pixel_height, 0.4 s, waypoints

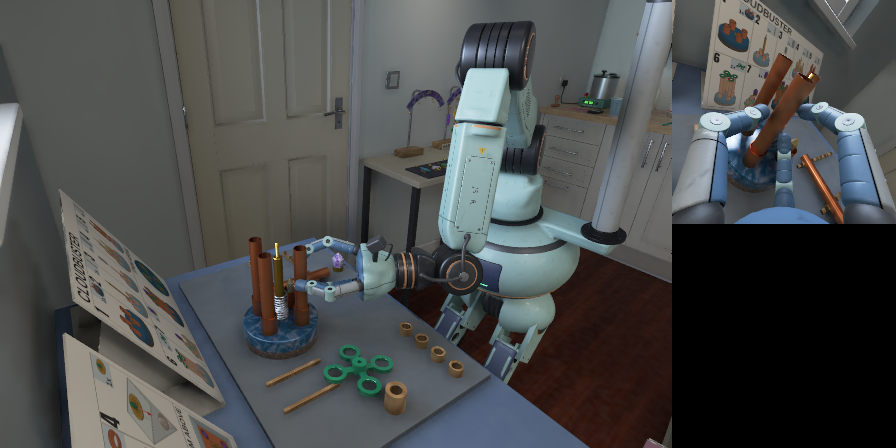R -48 368 578, -100 5 -3, -3 0 100, 38, tips 0 -27 146, 23 14 147, -23 14 146. Base. Camera 509, 1 43 90, 100 -1 0

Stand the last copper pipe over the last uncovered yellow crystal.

R324262152492521490501t500500500i500500500m500500500
